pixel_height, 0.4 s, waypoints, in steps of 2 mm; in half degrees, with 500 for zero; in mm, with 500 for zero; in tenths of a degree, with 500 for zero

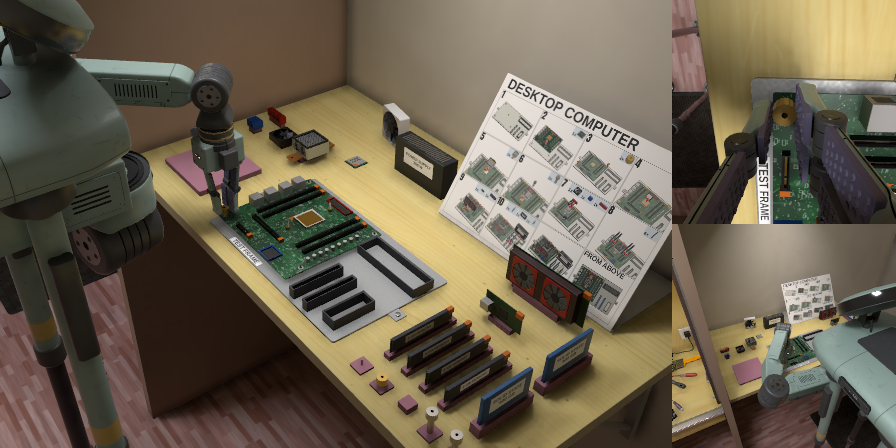R -217 867 1235, 0 100 -1, 79 1 61, 16. Base. Camera 1761, 0 60 80, 100 0 0

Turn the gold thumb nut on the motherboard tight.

R223202447500613499495 B500500500
